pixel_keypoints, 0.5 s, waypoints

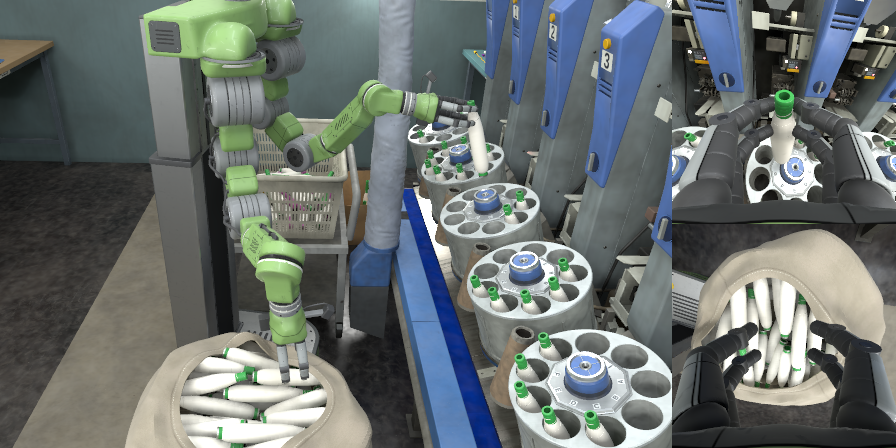R -88 278 1110, 4 82 57, 19 55 -81, 58, tips 18 -37 147, 18 37 147, -18 37 147, -18 -37 147. L 351 -286 1432, 99 16 3, -4 43 -90, 12, tips 18 13 146, 18 -14 146, -18 -19 146, -18 18 146. Base. Camera 1566, 3 -86 -50

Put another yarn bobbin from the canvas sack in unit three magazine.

R443639486443690480444729480i500500500m500500500r500500500 L597326515641335523639331515t500486494i500520491m500524490r500478491 B500500500
